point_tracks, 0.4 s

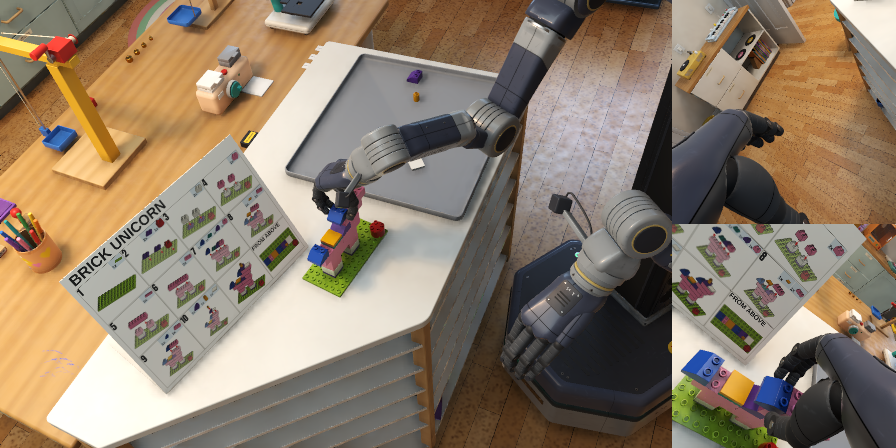R 6 -26 1301, 13 61 78, -84 -35 42, 35, tips 14 23 124, 24 72 125, 7 72 124, -10 43 56, -22 42 51. L 302 170 976, 14 62 78, 86 -46 22, 96, tips 15 12 123, 21 -106 124, 4 -106 125, -13 -107 122, -28 -104 102. Base. Camera 1139, -14 -62 -78
0: (329.9, 168.4, 1.208)
1: (349.9, 214.5, 1.290)
2: (326.6, 205.0, 1.313)
3: (0.014, 0.023, 0.124)
4: (0.024, 0.072, 0.125)
5: (0.007, 0.072, 0.124)
6: (-0.010, 0.043, 0.056)
7: (-0.022, 0.042, 0.051)
10: (548.5, 295.0, 0.883)
11: (569.9, 318.6, 0.989)
12: (507.7, 357.9, 0.964)
13: (0.015, 0.012, 0.123)
14: (0.021, -0.106, 0.124)
15: (0.004, -0.106, 0.125)
16: (-0.013, -0.107, 0.122)
17: (-0.028, -0.104, 0.102)
base: (0.000, 0.000, 0.000)

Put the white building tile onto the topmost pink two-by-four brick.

0: (328.8, 163.7, 1.198)
1: (350.6, 211.1, 1.278)
2: (323.9, 200.2, 1.304)
3: (0.014, 0.018, 0.124)
4: (0.024, 0.076, 0.125)
5: (0.007, 0.076, 0.124)
6: (-0.010, 0.041, 0.064)
7: (-0.021, 0.040, 0.057)
10: (548.3, 295.3, 0.883)
11: (569.7, 319.0, 0.989)
12: (507.6, 358.3, 0.964)
